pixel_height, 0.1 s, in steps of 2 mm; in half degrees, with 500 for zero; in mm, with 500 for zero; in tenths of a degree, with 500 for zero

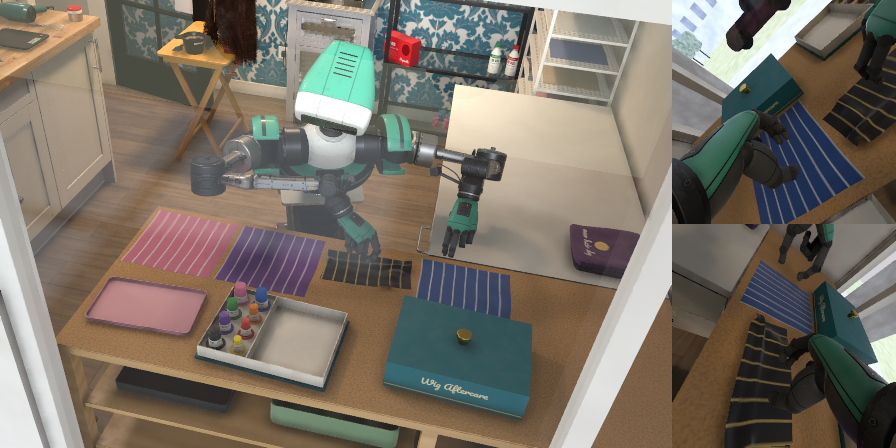R 144 1131 1417, 1 100 0, 88 0 -47, 48, tips 15 15 125, 24 79 125, 6 78 125, -10 40 66, -21 39 60. L 385 1074 1396, 0 100 1, 31 -1 95, 40, tips 15 -19 124, 24 -75 125, 6 -75 125, -10 -40 66, -22 -39 60. Base. Camera 1993, 4 59 81, 100 -7 0

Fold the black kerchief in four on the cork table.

R363255427500481499501t500500500i500500500m500500500r500500500l500500500 L449245459500500500499t500500500i500499500m500500500r500500499l500500500 B500500500
